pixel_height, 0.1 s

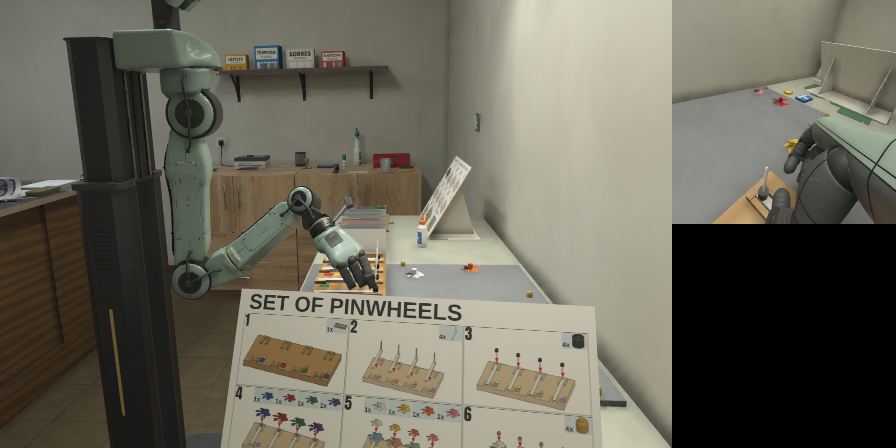R 67 429 1212, 44 90 7, 28 -6 -96, 12, tips 22 34 129, 23 78 131, 8 52 89, -13 49 78. Base. Camera 498, -1 22 98, 100 2 0

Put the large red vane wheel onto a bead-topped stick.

R370289067499498501499t500500500i500500500m500500500r500500500 B500500500
